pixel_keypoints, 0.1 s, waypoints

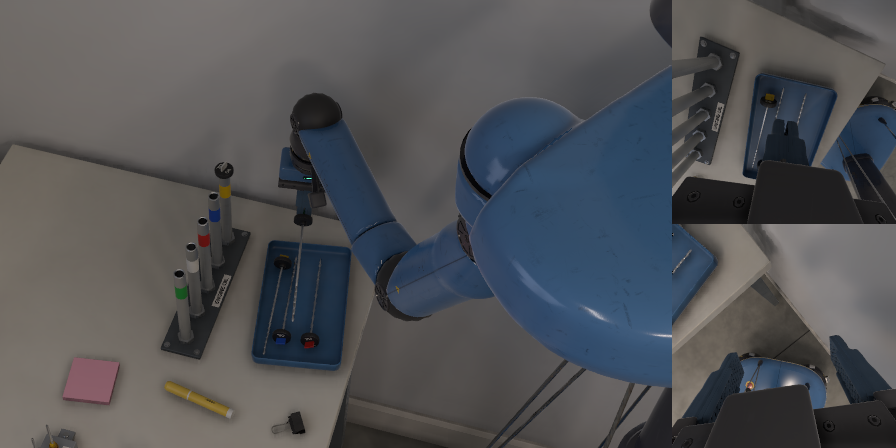R 223 9 1888, -29 40 87, 69 -54 48, 94. L -53 -29 1883, -10 60 79, 99 11 4, 2. Camera 1604, 5 -63 -78

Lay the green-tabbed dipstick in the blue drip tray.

R660462500609534500651479500 L476443540477517533468516534
